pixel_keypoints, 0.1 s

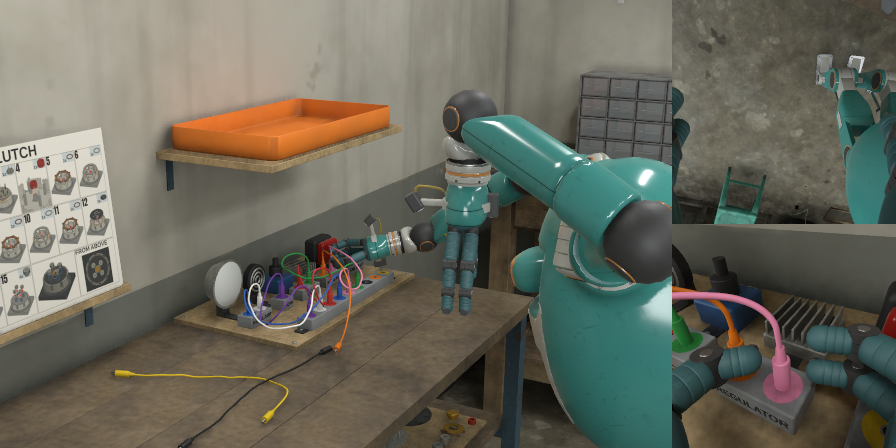R -16 83 2295, -97 22 7, 1 -27 96, 26, tips 0 -22 129, 12 21 131, -12 21 130. L 176 85 1311, 0 96 26, 26 -25 93, 126, tips 0 75 145, 12 -74 147, -12 -74 147. Base. Camera 752, 0 -96 -26

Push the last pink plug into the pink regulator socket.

R541534500492553502493546499t500502500i500498500m500498500 L629465500 B500500500
